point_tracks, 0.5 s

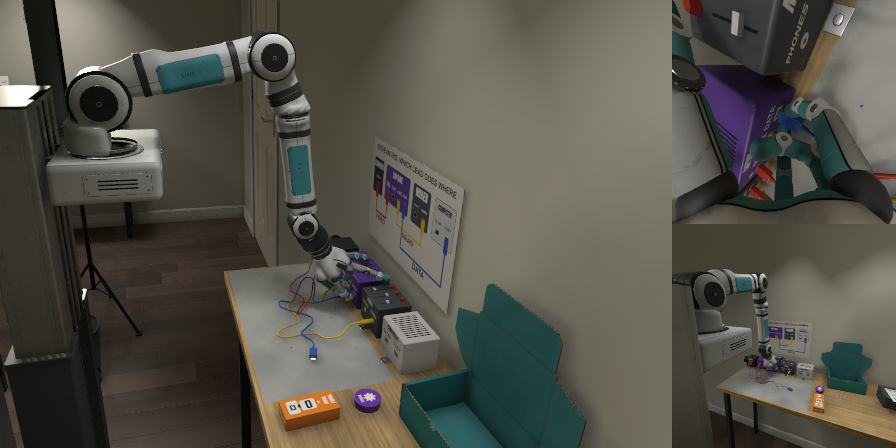R 37 185 1422, 47 75 47, -85 24 47, 91, tips 0 -124 124, 14 -4 146, -12 -17 93, -9 13 146, -112 -36 129. Base. Camera 745, 5 -93 -37
0: (327.4, 259.4, 1.366)
1: (366.5, 287.1, 1.395)
2: (331.5, 294.5, 1.448)
3: (0.000, -0.124, 0.124)
4: (0.014, -0.004, 0.146)
5: (-0.012, -0.017, 0.093)
6: (-0.009, 0.013, 0.146)
7: (-0.112, -0.036, 0.129)
base: (0.000, 0.000, 0.000)

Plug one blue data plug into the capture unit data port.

0: (329.2, 258.8, 1.367)
1: (366.0, 286.8, 1.400)
2: (335.7, 293.3, 1.446)
3: (0.000, -0.125, 0.123)
4: (-0.002, 0.001, 0.136)
6: (0.002, 0.000, 0.136)
